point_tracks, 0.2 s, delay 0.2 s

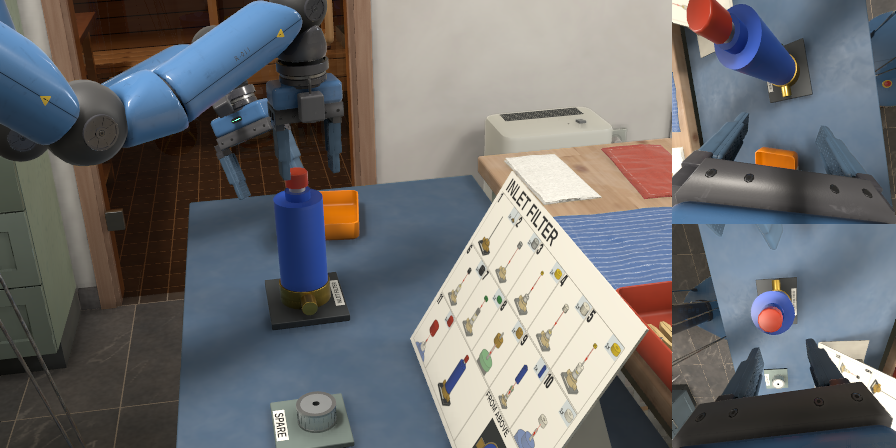R -37 -82 1216, 5 90 43, 96 -16 23, 60. L -107 -70 1394, 38 92 10, -87 32 38, 94. Base. Camera 695, -5 -90 -43
0: (302.5, 81.4, 1.164)
1: (280.5, 168.8, 1.207)
2: (335.7, 160.3, 1.225)
10: (239.2, 109.7, 1.382)
11: (239.2, 191.1, 1.415)
12: (298.8, 167.0, 1.372)
base: (0.000, 0.000, 0.000)

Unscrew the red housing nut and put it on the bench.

0: (288.0, 72.6, 1.198)
1: (266.4, 156.3, 1.246)
2: (321.7, 151.5, 1.252)
10: (228.1, 110.8, 1.391)
11: (228.5, 193.7, 1.396)
12: (291.6, 163.0, 1.382)
